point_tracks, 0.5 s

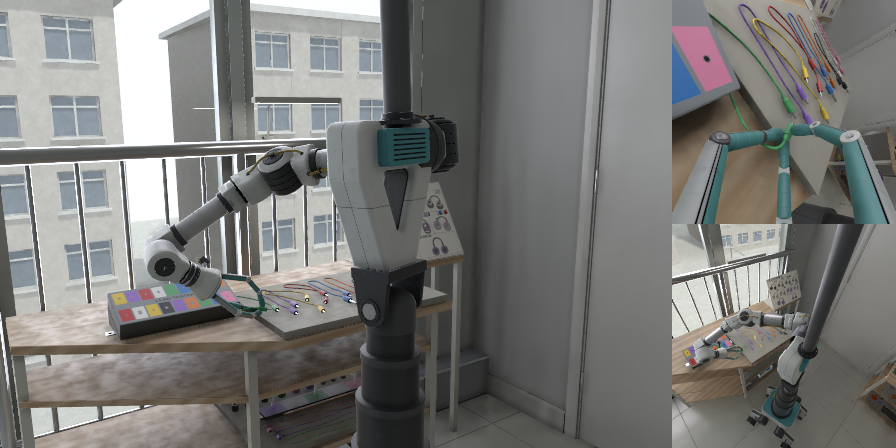R -206 225 1482, 69 48 54, 70 -28 -65, 8, tips 0 -7 198, 14 8 199, -6 4 199. Base. Camera 533, -1 -98 -18
0: (219.9, 289.8, 1.417)
1: (253.3, 309.7, 1.491)
2: (259.8, 307.8, 1.473)
3: (0.000, -0.007, 0.198)
4: (0.014, 0.008, 0.199)
5: (-0.006, 0.004, 0.199)
base: (0.000, 0.000, 0.000)

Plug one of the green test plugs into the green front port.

0: (222.0, 256.6, 1.412)
1: (246.5, 287.8, 1.480)
2: (251.4, 288.3, 1.466)
3: (0.000, 0.001, 0.195)
4: (0.001, 0.001, 0.194)
5: (0.006, -0.004, 0.193)
